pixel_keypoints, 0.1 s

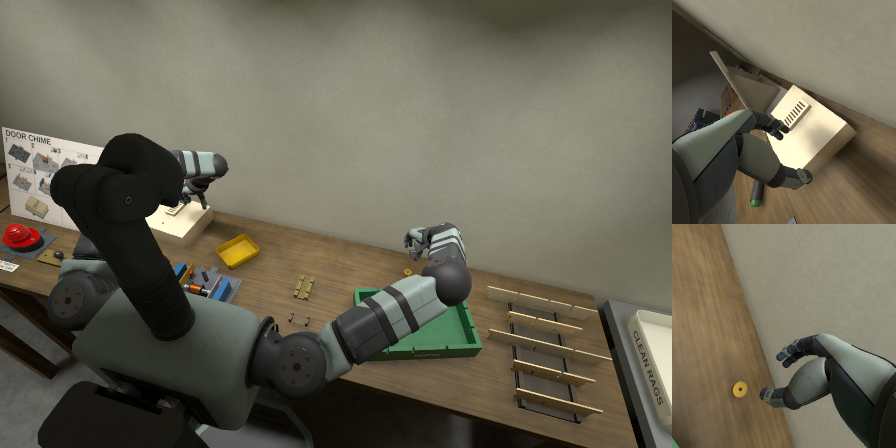R 242 85 1109, -5 68 73, -27 -71 65, 41, tips 12 13 104, 20 66 105, 5 66 105, -8 34 55. L -471 -68 1174, -4 69 73, 93 29 -22, 57, tips 13 -5 104, 20 -74 105, 5 -74 105, -8 -34 55. Base. Camera 972, 5 -69 -72

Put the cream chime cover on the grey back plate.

R585505515581554514573532514t500500500i500500500r500500500 L350426500t500500500i500500500m500500500r500500500 B500500500
